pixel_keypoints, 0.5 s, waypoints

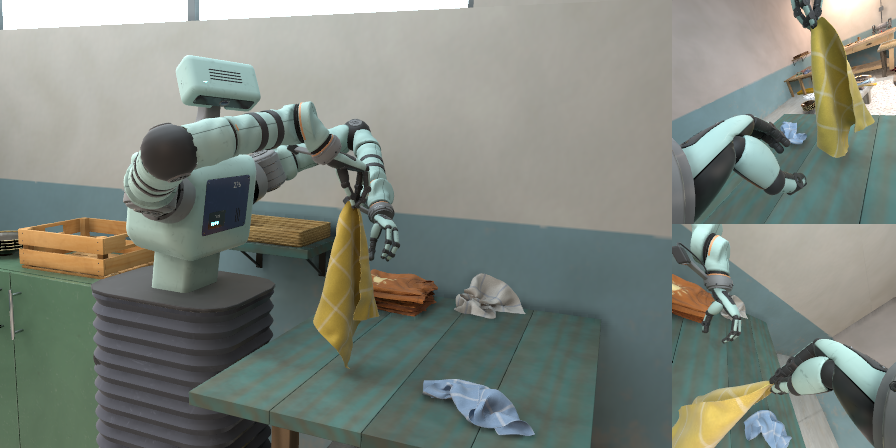R 42 -45 1280, 14 96 23, 92 -21 32, 0, tips 12 35 105, 18 39 104, 3 38 105. L 101 75 1477, -26 93 -27, -55 9 83, 39, tips 12 -13 104, 18 -65 105, 4 -65 105. Base. Camera 1324, 3 -99 -16

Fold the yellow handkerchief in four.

R511379500515467500524464500t507541473i495475484m502487492 L550488489521549475542551476t500500500i500500500m500499500 B500500500
